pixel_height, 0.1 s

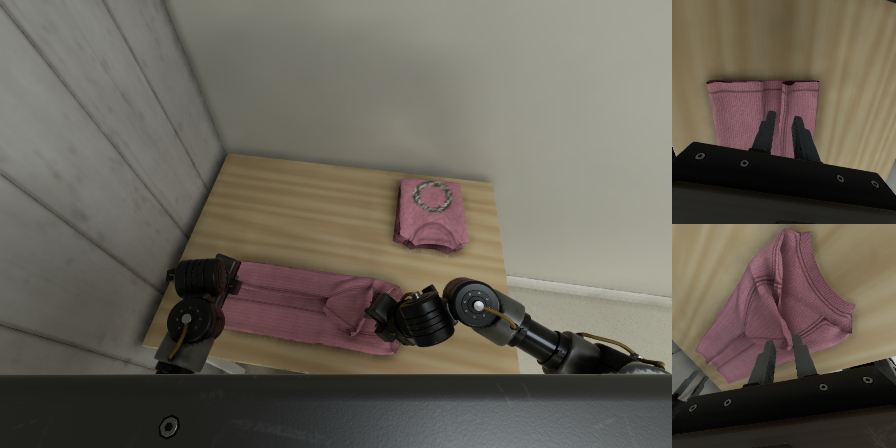R 89 739 202, -32 92 24, 75 40 -53, 24. L -261 749 294, -6 95 32, 34 -28 90, 24. Base. Head 0 58. Camera 826, 0 85 53, 100 0 0

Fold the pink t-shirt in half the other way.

R375313104501500498500 L231280094496506502500 B500500500
